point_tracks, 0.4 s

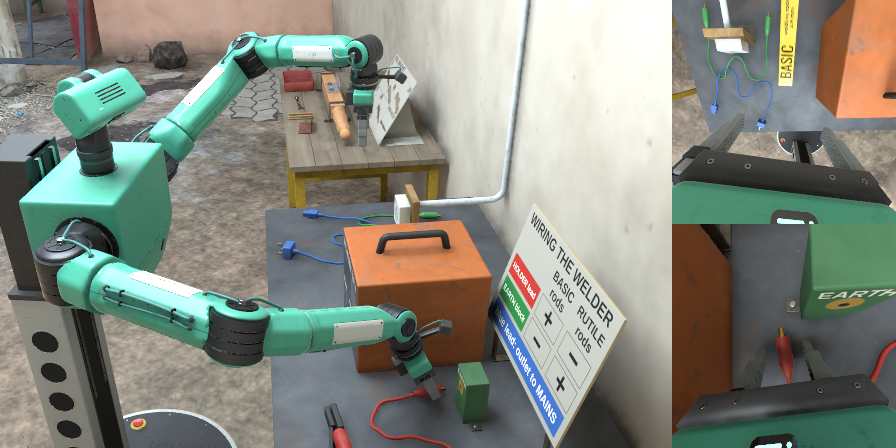R 207 355 1518, 42 73 53, 25 47 -85, 52. L 71 -233 1750, 1 87 49, -9 49 -87, 110. Base. Camera 1089, -1 -87 -49
0: (408.7, 348.7, 1.454)
1: (422.7, 372.5, 1.549)
2: (434.4, 394.4, 1.488)
10: (363.2, 86.1, 1.692)
11: (361.4, 141.5, 1.694)
12: (364.2, 122.4, 1.807)
base: (0.000, 0.000, 0.000)

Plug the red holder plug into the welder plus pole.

0: (408.3, 355.4, 1.463)
1: (422.3, 378.6, 1.558)
2: (433.9, 400.6, 1.497)
10: (363.0, 86.0, 1.692)
11: (361.3, 141.4, 1.694)
12: (364.0, 122.4, 1.807)
